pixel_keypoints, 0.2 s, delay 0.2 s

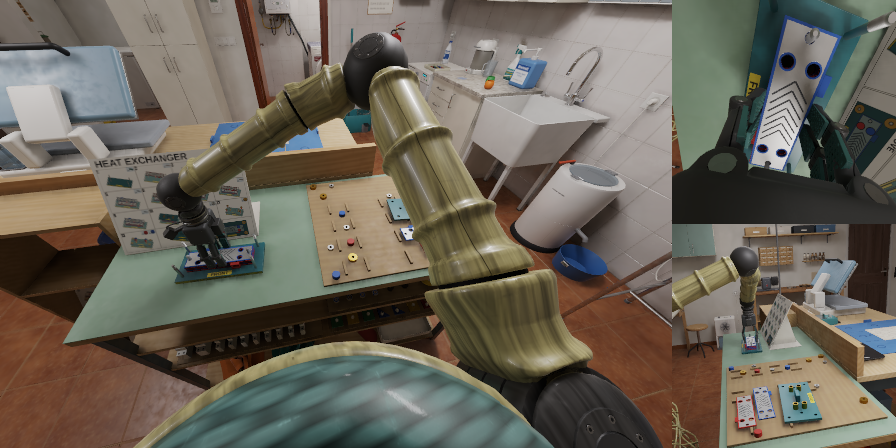R -356 89 677, 0 70 71, -16 -70 69, 55. Base. Head -19 46. Camera 597, 0 -70 -71

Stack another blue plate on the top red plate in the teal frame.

R365501501379561492386525508 B500500500
